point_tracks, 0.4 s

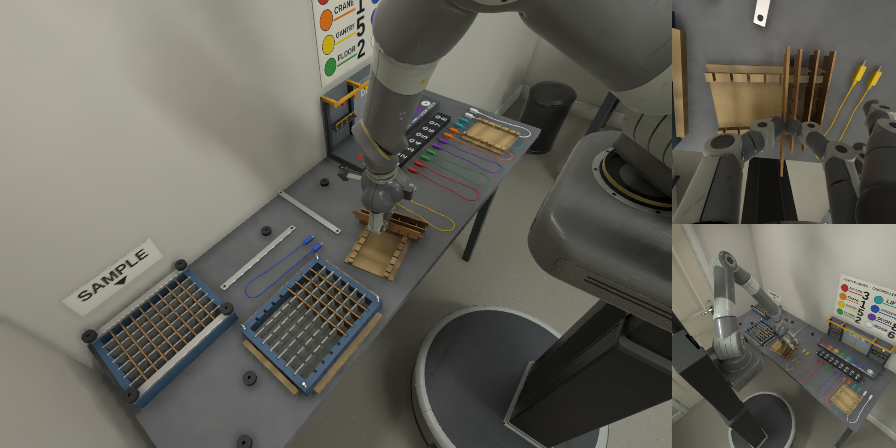R 119 -11 868, 15 52 84, 46 -79 41, 0, tips 0 -11 175, 30 102 173, 0 9 177, -30 105 172. Base. Camera 1556, -7 -64 -77
0: (382.2, 188.7, 0.767)
1: (382.3, 221.8, 0.864)
2: (385.6, 215.4, 0.872)
3: (0.000, -0.011, 0.175)
4: (0.030, 0.102, 0.173)
5: (0.000, 0.009, 0.177)
6: (-0.030, 0.105, 0.172)
base: (0.000, 0.000, 0.000)

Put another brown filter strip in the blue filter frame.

0: (382.1, 188.0, 0.766)
1: (382.3, 221.3, 0.863)
2: (385.6, 214.6, 0.871)
3: (0.000, 0.000, 0.170)
4: (0.030, 0.097, 0.175)
5: (0.000, -0.011, 0.167)
6: (-0.030, 0.104, 0.172)
